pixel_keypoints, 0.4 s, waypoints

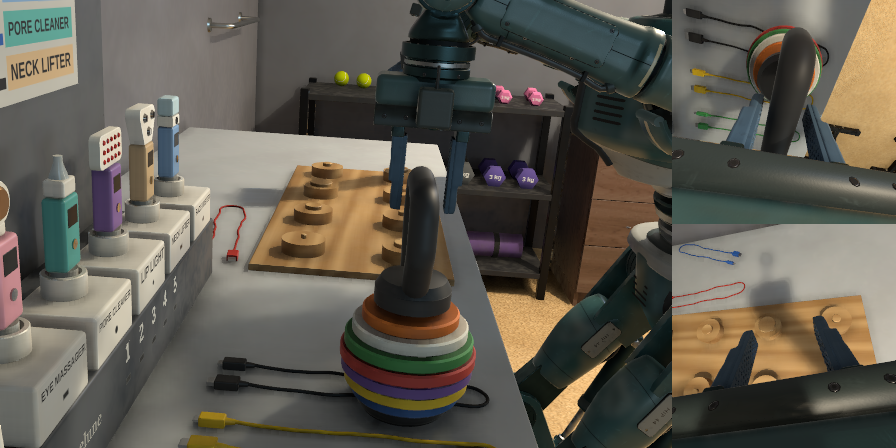R 105 -299 1584, -82 55 12, -7 -31 95, 60. L 87 -26 761, -7 96 29, 100 9 -5, 42. Base. Camera 434, 6 -95 -30

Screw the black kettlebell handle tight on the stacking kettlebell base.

R597237500 L591215484599403485559399483 B500500500
